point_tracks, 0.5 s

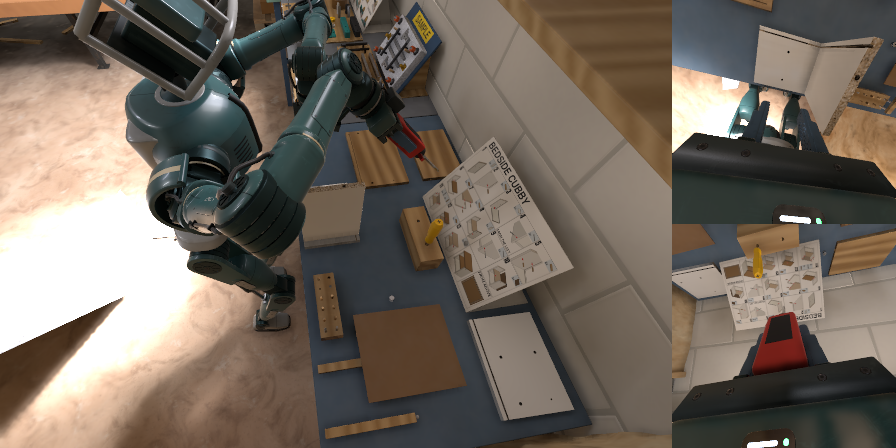R 148 -182 658, 68 34 65, -16 -80 58, 42. L -54 -212 802, -1 53 85, 16 84 -52, 40. Base. Camera 1712, 1 -53 -85
0: (370.6, 103.8, 0.580)
1: (409.3, 146.8, 0.640)
2: (400.8, 128.2, 0.676)
10: (311.6, 100.8, 0.700)
11: (315.6, 149.2, 0.786)
12: (312.7, 132.9, 0.817)
base: (0.000, 0.000, 0.000)

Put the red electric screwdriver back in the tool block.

0: (374.1, 102.9, 0.583)
1: (405.1, 144.9, 0.658)
2: (409.1, 128.3, 0.667)
